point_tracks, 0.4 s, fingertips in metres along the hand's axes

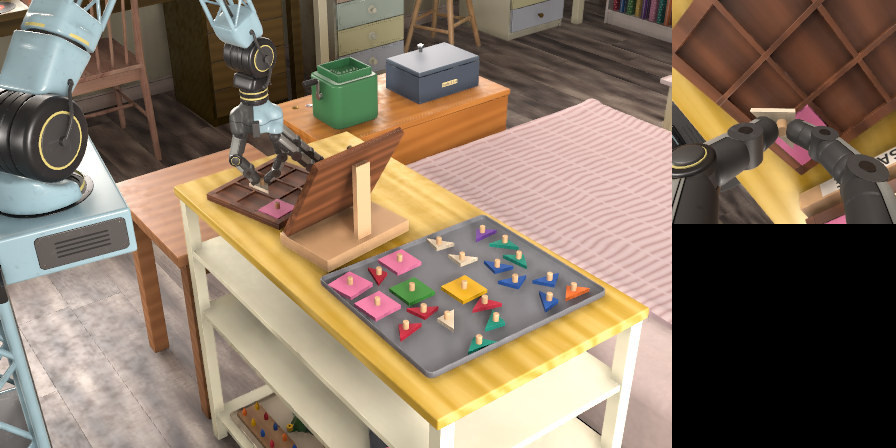R -162 -109 1958, 5 86 51, 100 -7 3, 6, tips 0 -17 176, 30 126 156, 0 12 179, -30 126 156. Base. Camera 983, -4 -86 -51
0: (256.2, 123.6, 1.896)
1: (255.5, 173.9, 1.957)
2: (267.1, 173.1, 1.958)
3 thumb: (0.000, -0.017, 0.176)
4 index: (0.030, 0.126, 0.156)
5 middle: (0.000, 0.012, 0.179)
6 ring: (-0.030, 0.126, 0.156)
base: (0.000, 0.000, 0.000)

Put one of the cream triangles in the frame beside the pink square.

0: (242.3, 131.5, 1.898)
1: (243.0, 181.5, 1.959)
2: (252.1, 180.9, 1.960)
3 thumb: (0.000, -0.010, 0.173)
4 index: (0.030, 0.128, 0.154)
5 middle: (0.000, 0.000, 0.174)
6 ring: (-0.030, 0.128, 0.153)
